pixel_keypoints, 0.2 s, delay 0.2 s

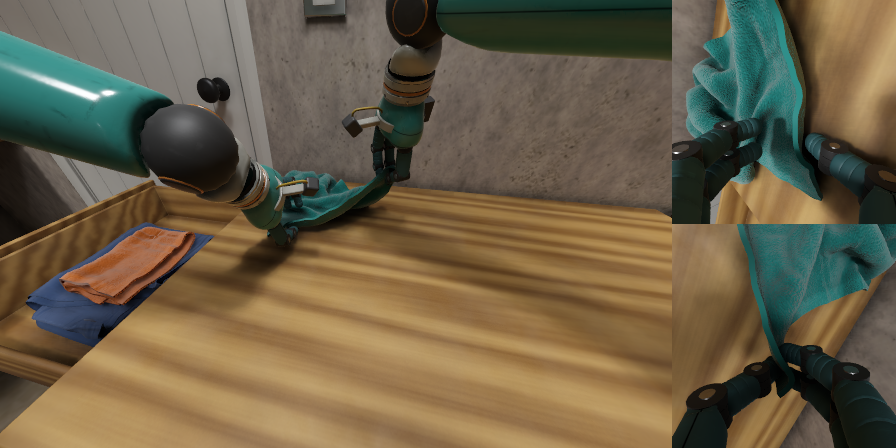R 96 -92 416, 5 52 85, -29 -81 51, 0, tips 0 -8 145, 12 4 147, -12 3 147. L -82 -14 422, 18 21 96, 6 97 -23, 36, tips 0 27 146, 12 -26 146, -12 -26 147. Base. Head 6 34. Camera 1060, 0 -83 -56

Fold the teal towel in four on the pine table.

R563334500t500527483i500478487m500478488 L413456495448513495447465498t500500500i500500501m500500500 B500500500
